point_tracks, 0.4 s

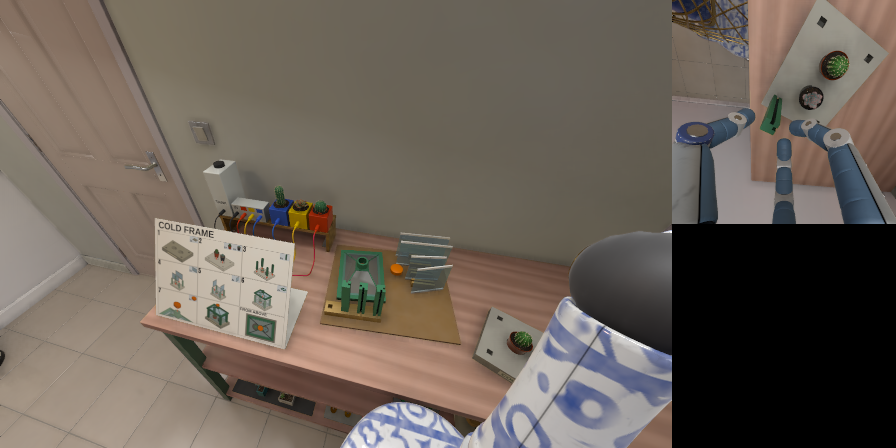R 550 279 493, -1 78 63, 62 -49 61, 35, tips 0 -45 147, 13 8 147, -13 8 147. Base. Camera 722, 0 -77 -64
0: (661.4, 332.8, 0.418)
1: (611.8, 374.5, 0.477)
2: (609.8, 351.4, 0.510)
3: (0.000, -0.045, 0.147)
4: (0.013, 0.008, 0.147)
5: (-0.013, 0.008, 0.147)
base: (0.000, 0.000, 0.000)

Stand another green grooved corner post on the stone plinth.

0: (599.5, 308.6, 0.436)
1: (556.1, 349.9, 0.498)
2: (563.7, 332.6, 0.526)
4: (0.014, 0.008, 0.147)
